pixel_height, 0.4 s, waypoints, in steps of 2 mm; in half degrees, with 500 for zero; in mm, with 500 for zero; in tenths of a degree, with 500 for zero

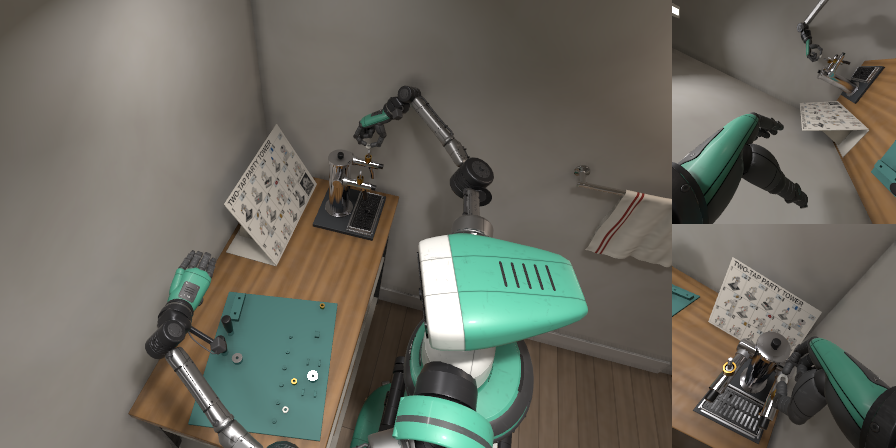R 122 999 1184, -6 98 -20, -97 -1 25, 4, tips 18 32 108, 18 58 107, 6 44 63, -10 43 57, -22 42 51. L -308 923 594, -25 76 60, -39 49 -78, 96, tips 15 12 123, 21 -106 124, 4 -106 125, -13 -107 122, -28 -104 102. Base. Camera 2084, 1 76 65, 100 -2 0

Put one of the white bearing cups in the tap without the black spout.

R367145541502531496496t500503498i501496498m500500500r500500500l501499500 L199282581 B500500500
